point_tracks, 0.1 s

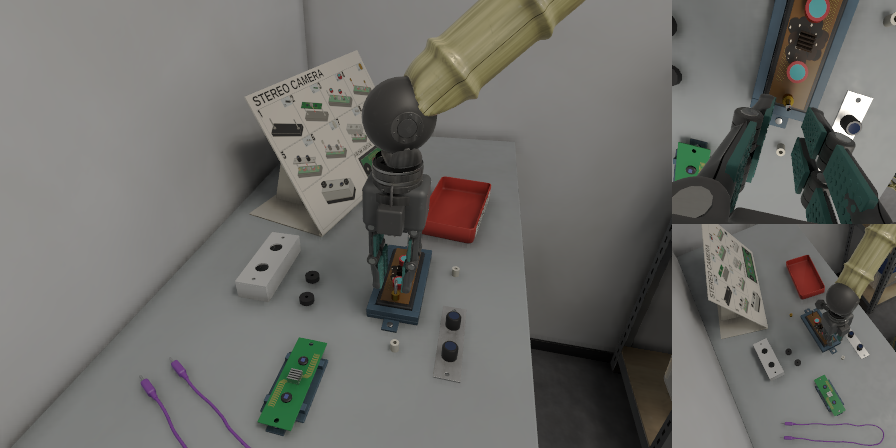R 85 67 641, 5 84 54, 95 12 -27, 28. Camera 498, -5 -84 -54
0: (395.6, 197.4, 0.576)
1: (377.4, 266.9, 0.648)
2: (409.9, 271.9, 0.635)

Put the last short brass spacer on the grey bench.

0: (395.2, 202.3, 0.579)
1: (377.0, 271.2, 0.650)
2: (409.4, 276.3, 0.637)
